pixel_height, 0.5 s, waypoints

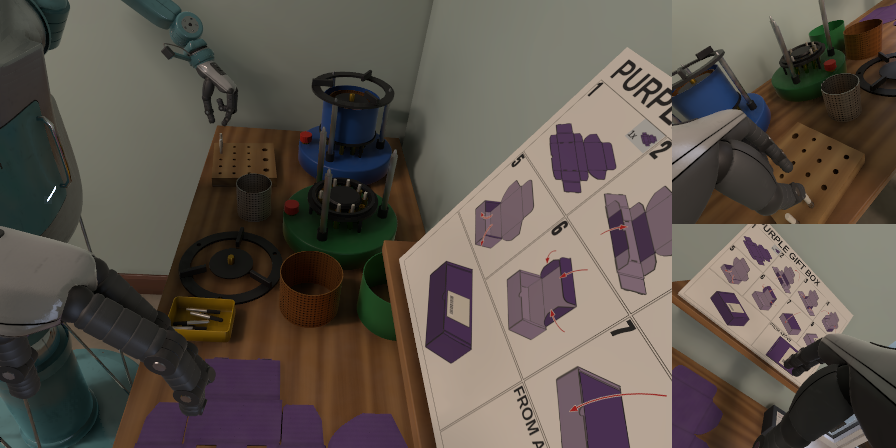R -113 265 161, 29 96 -3, 95 -29 -11, 96, tips 15 -12 123, 21 106 124, 4 106 125. L -241 585 1099, -7 96 -29, -98 -1 22, 8, tips 15 -31 124, 15 -63 126, 6 -44 74. Base. Camera 710, 6 63 77, 100 -10 0

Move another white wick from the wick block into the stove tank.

R104379445 L219139066501500500499t500500500i501500499m500501499 B500500500
